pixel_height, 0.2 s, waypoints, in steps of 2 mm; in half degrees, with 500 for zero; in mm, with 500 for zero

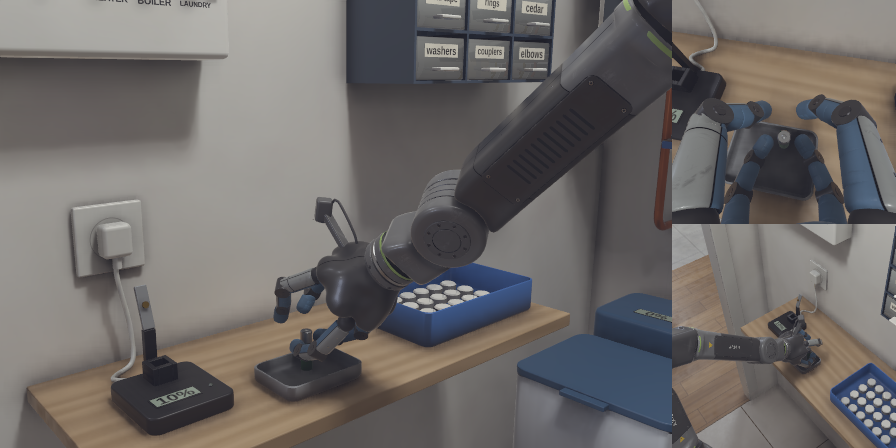R -40 289 753, -61 62 49, 79 55 28, 40, tips 0 -28 146, 28 0 146, 0 28 146, -28 0 146. Camera 1229, 0 22 98, 100 0 0

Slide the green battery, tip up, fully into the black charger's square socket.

R302323470500500500489t500508500i492500500m500492500r508500500
